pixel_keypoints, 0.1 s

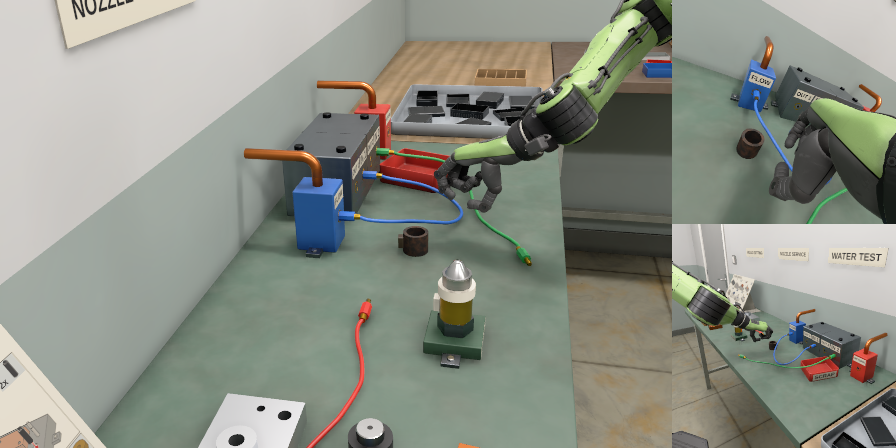R 204 -31 1104, -22 87 44, -78 -43 46, 12, tips 17 28 107, 18 66 108, 6 44 74, -10 41 66. Base. Camera 1417, -5 -89 -45

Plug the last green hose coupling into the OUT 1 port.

R645372501630478501615468499t500500500i500501500m500500500r500500499 B500500500
